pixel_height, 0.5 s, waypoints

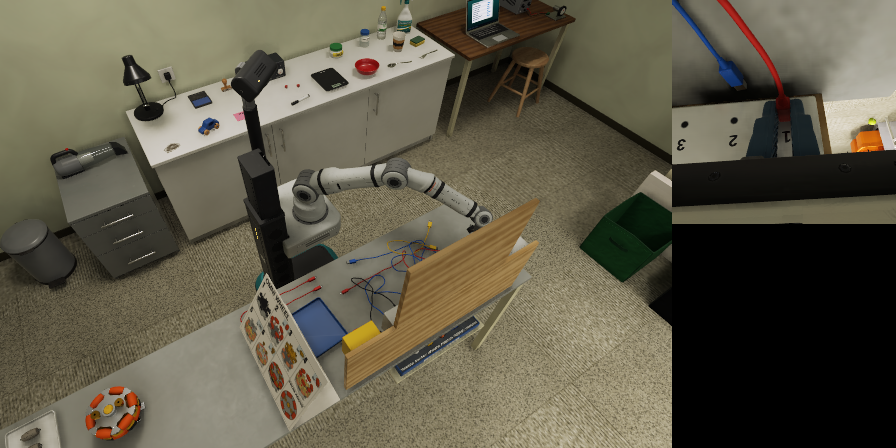R 621 1415 900, 30 82 -49, 86 0 51, 11. Base. Camera 1481, 0 78 62, 100 1 0

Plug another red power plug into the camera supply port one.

R490265067500500500515 B500500500
